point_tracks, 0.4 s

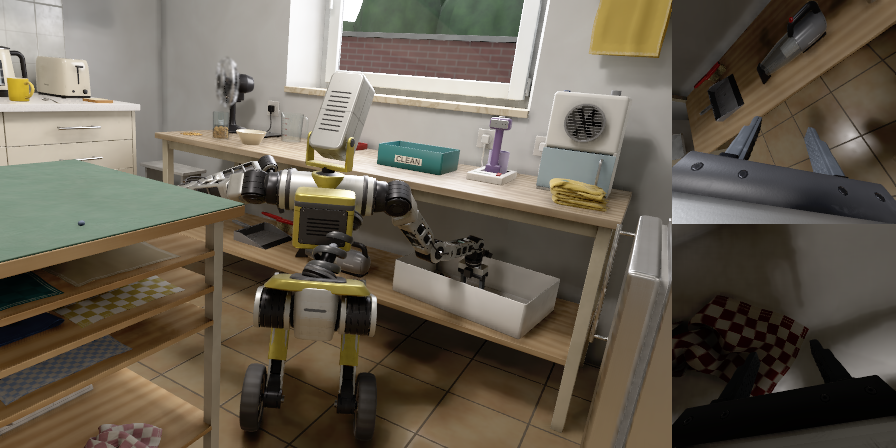R 561 268 2076, 8 90 43, 70 26 -67, 70. L -218 -80 1977, 13 62 77, 18 75 -64, 60. Base. Camera 1121, 8 -96 -28
0: (472.3, 262.7, 2.025)
1: (461.6, 284.3, 2.106)
2: (480.9, 291.8, 2.046)
10: (272.5, 181.7, 1.885)
11: (280.5, 210.2, 1.952)
12: (278.3, 195.3, 2.003)
base: (0.000, 0.000, 0.000)

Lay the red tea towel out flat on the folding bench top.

0: (469.6, 267.5, 2.044)
1: (457.4, 288.3, 2.126)
2: (478.8, 295.3, 2.073)
10: (272.5, 181.8, 1.885)
11: (280.5, 210.2, 1.952)
12: (278.3, 195.4, 2.003)
